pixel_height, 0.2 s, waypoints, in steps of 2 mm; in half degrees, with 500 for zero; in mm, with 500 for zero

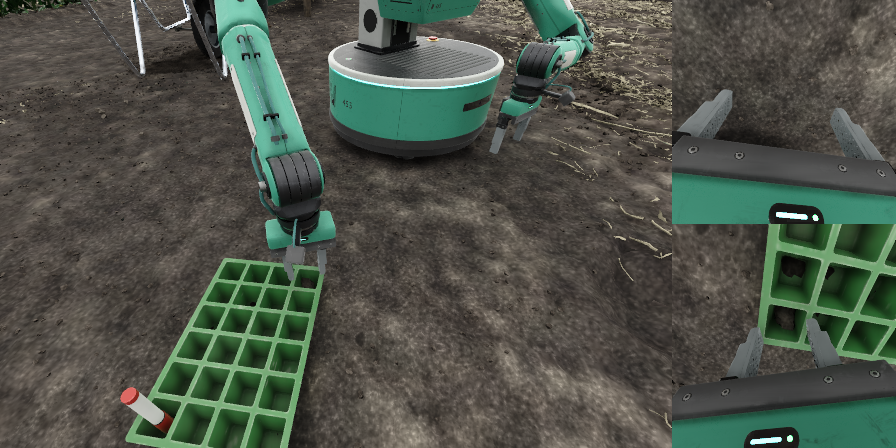R -65 453 375, 0 100 1, -97 1 -23, 49. L 476 409 795, 0 100 0, -79 0 -61, 110. Camera 533, -1 67 74, 100 2 0

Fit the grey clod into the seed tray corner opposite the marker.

R306251061500500500507 L506141062500500500500
